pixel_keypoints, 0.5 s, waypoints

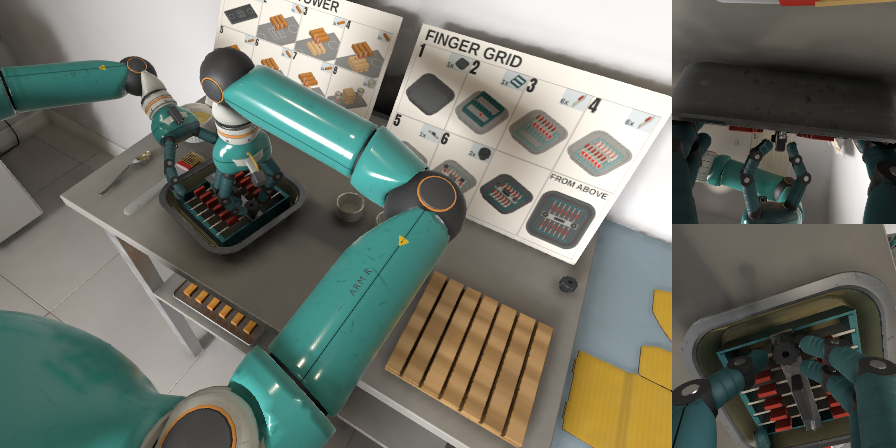R -148 -43 693, -5 62 78, -85 38 -35, 27, tips 0 -22 146, 12 22 146, -12 21 147. L -240 -97 765, 61 79 1, 67 -52 53, 126, tips 0 73 146, 12 -73 147, -12 -73 146. Camera 594, 4 -62 -78

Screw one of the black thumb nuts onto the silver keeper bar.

R405383504414446514415479492t500500500i500500500m500500500 L338353504404402503344452508t500499501i500504502m500500500
